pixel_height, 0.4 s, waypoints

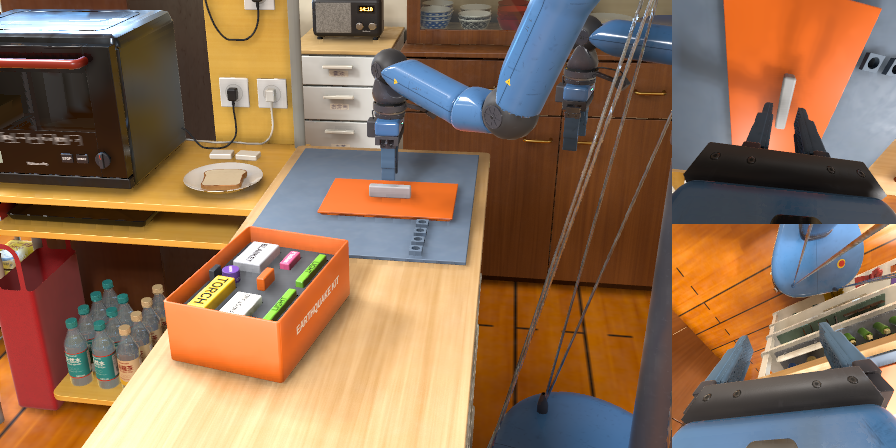R 500 586 1693, 0 100 0, -43 0 -91, 94. L 96 630 1633, 0 100 0, -20 0 -98, 32. Base. Camera 707, -1 42 91, 100 3 0

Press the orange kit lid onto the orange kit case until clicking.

R574136121 L389180054499500499500 B500500500
